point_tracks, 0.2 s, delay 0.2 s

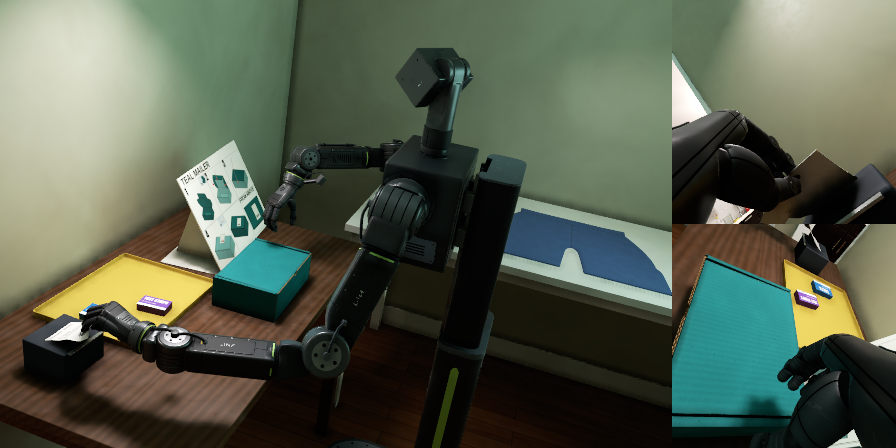R -150 3 1839, 0 92 39, -73 27 -62, 50, tips 13 8 105, 18 71 105, 4 71 105, -11 71 102, -23 72 92. L -496 205 1326, -84 30 46, 41 90 17, 0, tips 13 -36 104, 18 -45 105, 3 -45 105, -10 -41 101, -24 -42 91. Base. Camera 913, 13 -91 -40
0: (280.8, 184.1, 1.792)
1: (291.8, 220.7, 1.860)
2: (272.5, 227.3, 1.817)
3: (0.013, 0.008, 0.105)
4: (0.018, 0.071, 0.105)
5: (0.004, 0.071, 0.105)
6: (-0.011, 0.071, 0.102)
7: (-0.023, 0.072, 0.092)
10: (134.0, 309.2, 1.271)
11: (95.7, 327.2, 1.328)
12: (91.1, 318.7, 1.324)
13: (0.013, -0.036, 0.104)
14: (0.018, -0.045, 0.105)
15: (0.003, -0.045, 0.105)
16: (-0.010, -0.041, 0.101)
17: (-0.024, -0.042, 0.091)
base: (0.000, 0.000, 0.000)

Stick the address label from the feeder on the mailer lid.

0: (280.8, 184.1, 1.792)
1: (291.9, 220.7, 1.861)
2: (272.5, 227.3, 1.817)
4: (0.018, 0.070, 0.105)
6: (-0.011, 0.072, 0.102)
10: (168.6, 271.7, 1.312)
11: (129.2, 290.0, 1.368)
12: (124.9, 281.6, 1.364)
13: (0.014, -0.044, 0.101)
14: (0.017, -0.040, 0.103)
15: (0.003, -0.042, 0.103)
17: (-0.024, -0.043, 0.091)
